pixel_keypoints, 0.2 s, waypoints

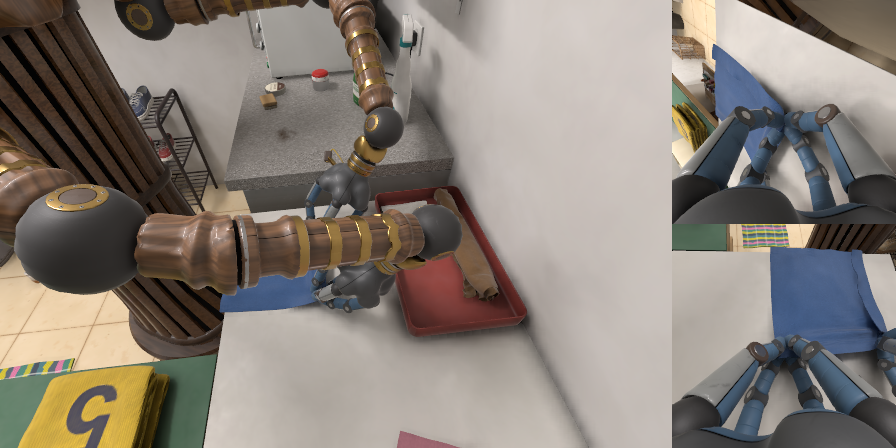R -30 141 639, -61 46 65, 57 -32 76, 0, tips 0 -7 181, 11 1 183, -2 12 182, -12 3 180. L -38 12 768, -48 74 47, 20 -43 88, 5, tips 0 14 174, 12 -1 174, -2 -11 174, -10 3 173. Base. Camera 1419, -5 -68 -74

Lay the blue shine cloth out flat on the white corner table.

R522569499482604499488597499t500525484i462499474m502463473r533497477 L506447503485504496483508505t500489493i482501487m501517488r515497489 B500500500
